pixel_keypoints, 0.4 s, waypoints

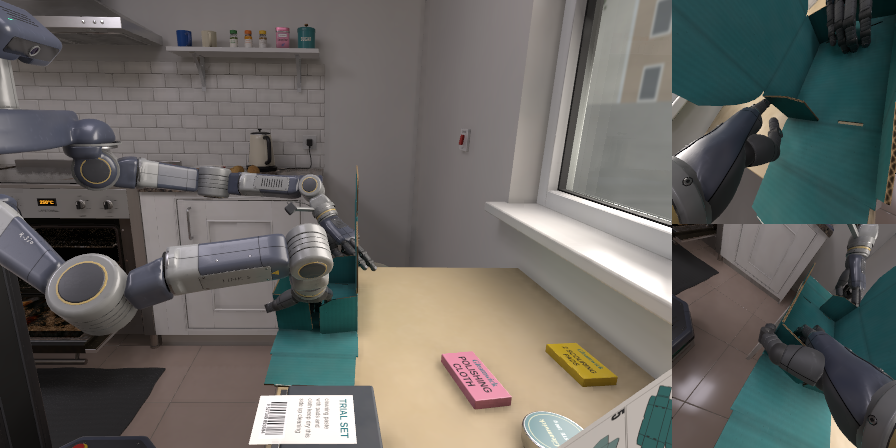R -68 214 775, -6 97 25, 1 -25 97, 41, tips 75 74 77, 21 130 107, 2 131 108, -13 131 105, -32 124 85. L 13 118 1066, 6 98 19, -69 -10 72, 51, tips 27 -83 87, 28 -145 95, 4 -153 102, -10 -37 59, -21 -38 54. Base. Camera 1231, 1 -97 -26

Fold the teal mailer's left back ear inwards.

R467580504462676511464658490t495506502i500500500m501495503r500500500l500500500 L501499500494561502515569497t500500501i500494491r499499500l501500500
